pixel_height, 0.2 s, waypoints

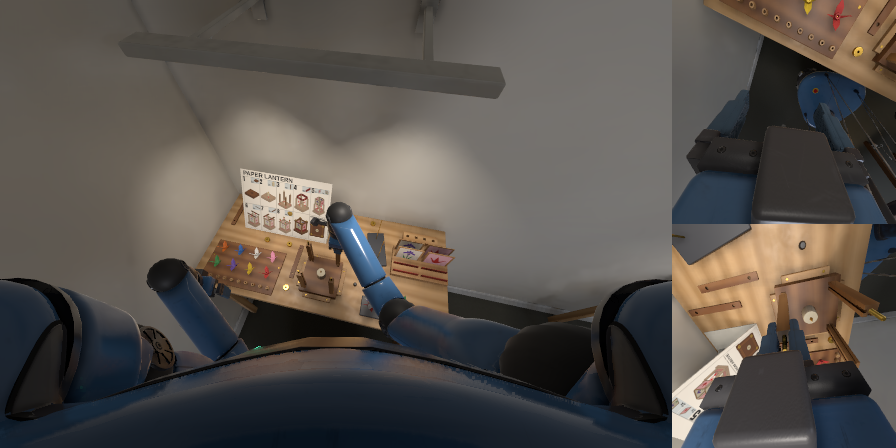R 9 766 377, 0 100 0, -23 0 -97, 17. L -395 711 193, -8 99 9, 100 8 0, 94. Base. Camera 965, 0 84 54, 100 0 0

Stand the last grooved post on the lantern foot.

R337248191500500500483 L209292254 B500500500
